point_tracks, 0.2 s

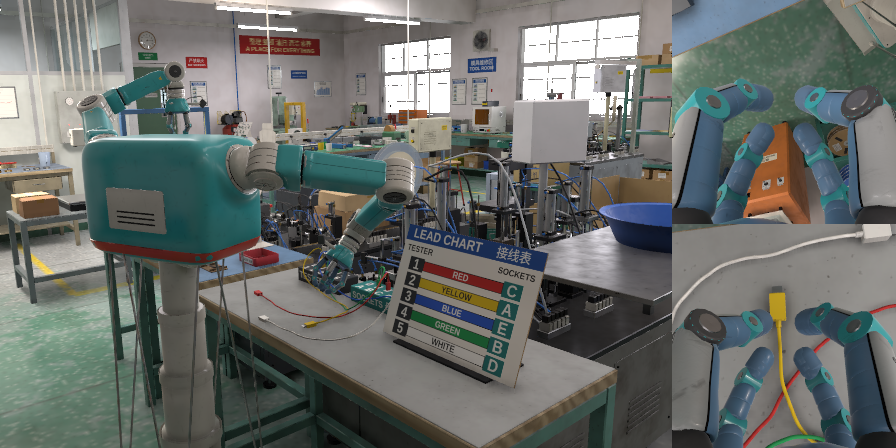R -38 177 1682, -53 83 -19, 11 29 95, 25, tips 0 -19 123, 19 0 123, 0 19 123, -19 0 123. L -541 -306 2056, 3 98 20, 88 7 -47, 24, tips 0 19 123, 19 0 123, 0 -19 123, -19 0 123. Base. Camera 628, -2 -98 -21
0: (343.9, 250.0, 1.705)
1: (320.6, 284.0, 1.661)
2: (322.6, 286.9, 1.703)
3: (0.000, -0.019, 0.123)
4: (0.019, 0.000, 0.123)
5: (0.000, 0.019, 0.123)
6: (-0.019, 0.000, 0.123)
10: (175.7, 99.1, 2.031)
11: (183.5, 134.6, 2.045)
12: (173.8, 134.6, 2.066)
13: (0.000, 0.019, 0.123)
14: (0.019, 0.000, 0.123)
15: (0.000, -0.019, 0.123)
16: (-0.019, 0.000, 0.123)
base: (0.000, 0.000, 0.000)

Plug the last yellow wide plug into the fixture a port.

0: (341.3, 263.1, 1.696)
1: (316.8, 296.6, 1.650)
2: (318.2, 299.3, 1.693)
10: (175.6, 99.2, 2.032)
11: (183.5, 134.6, 2.046)
12: (173.8, 134.6, 2.066)
13: (0.000, 0.018, 0.123)
